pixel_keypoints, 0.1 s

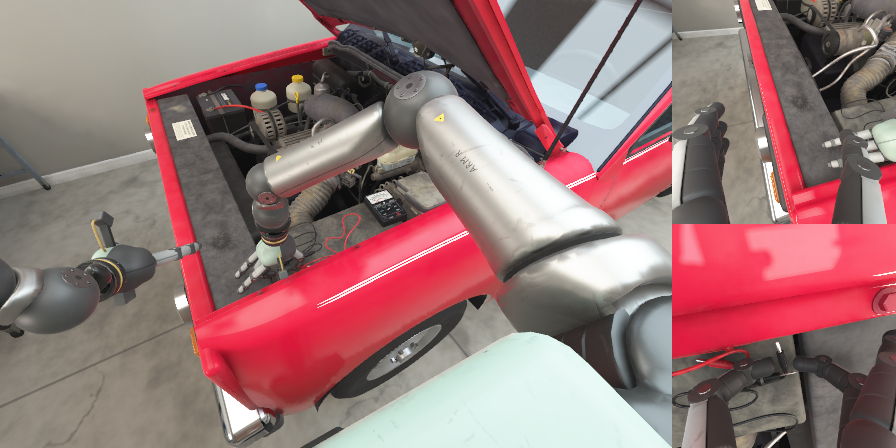R -148 130 745, -7 69 72, -92 24 -32, 17, tips 0 -18 129, 23 103 129, 0 17 130, -23 103 129. L -361 58 562, -14 -14 98, 98 -14 12, 126, tips 0 76 145, 23 -74 147, 0 -74 147, -23 -74 147. Base. Head -25 48. Camera 1647, 0 -67 -74

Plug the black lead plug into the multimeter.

R440530501452569503435576500t500500500i500499500m500499500r500499500 L282568500 B500500500
